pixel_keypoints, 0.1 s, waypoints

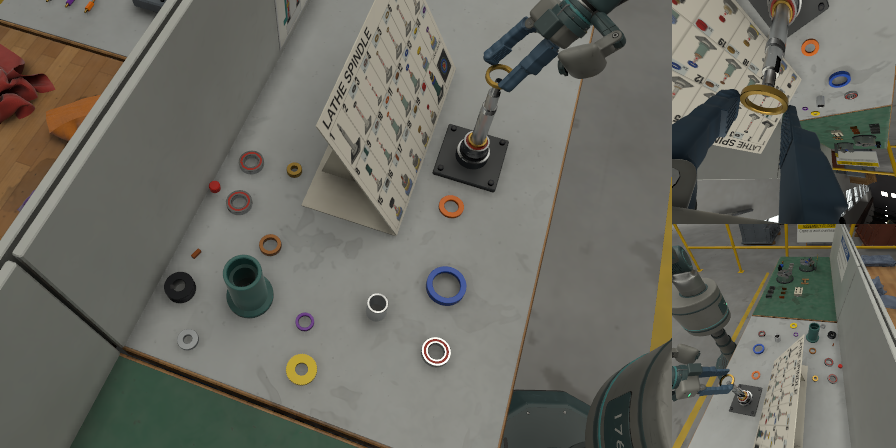R 305 -254 1070, -59 60 54, 34 79 -51, 53. Base. Camera 1116, 1 -46 -89

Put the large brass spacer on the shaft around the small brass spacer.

R711245548653299542669335547 B500500500
